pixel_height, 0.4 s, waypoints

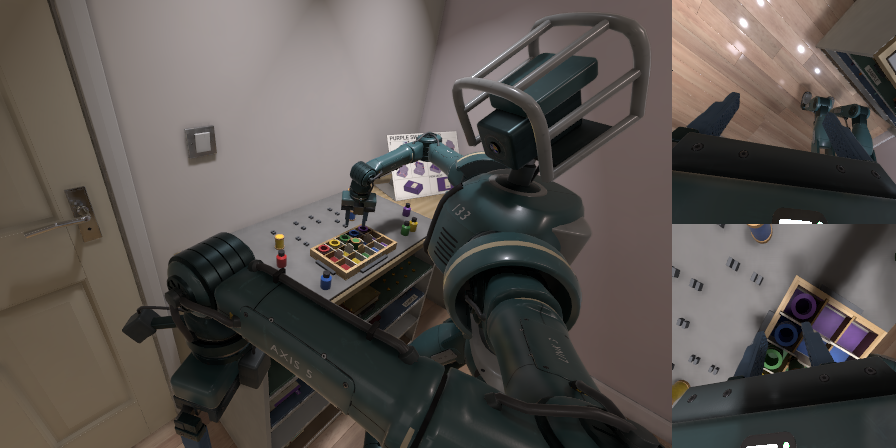R 112 561 971, 1 96 27, 100 -1 -3, 46. L -95 404 228, 0 100 0, 28 0 96, 110. Base. Camera 650, 4 51 86, 100 -8 0

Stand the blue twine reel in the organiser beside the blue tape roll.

R352203084470526505501 B500500500
